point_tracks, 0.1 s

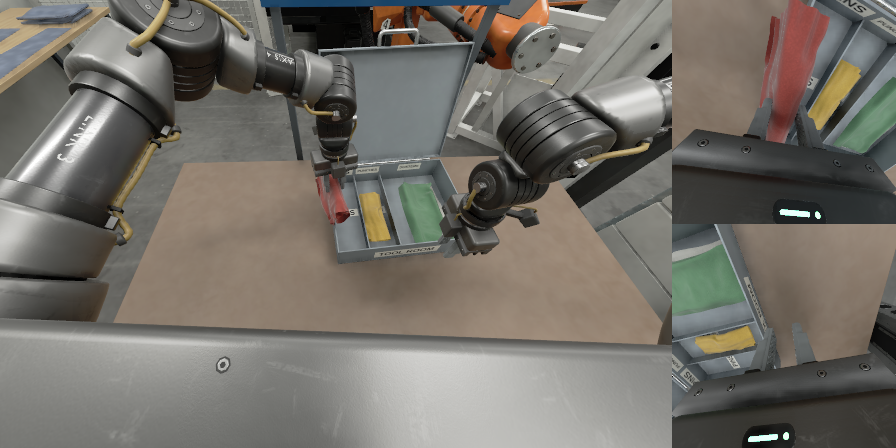R 248 50 512, 0 53 85, 10 84 -53, 24. L -4 -109 657, 0 53 85, 96 -23 14, 33. Base. Head 2 58. Camera 1492, 0 -53 -85
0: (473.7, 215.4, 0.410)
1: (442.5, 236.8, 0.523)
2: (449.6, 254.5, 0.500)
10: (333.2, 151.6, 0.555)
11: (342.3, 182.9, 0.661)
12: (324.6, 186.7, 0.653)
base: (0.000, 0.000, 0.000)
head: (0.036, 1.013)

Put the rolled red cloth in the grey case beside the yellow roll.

0: (475.8, 215.8, 0.410)
1: (443.9, 237.2, 0.523)
2: (451.0, 254.9, 0.500)
10: (335.0, 151.2, 0.553)
11: (342.1, 183.0, 0.659)
12: (327.4, 186.1, 0.652)
base: (0.004, 0.000, -0.080)
head: (0.038, 1.013)
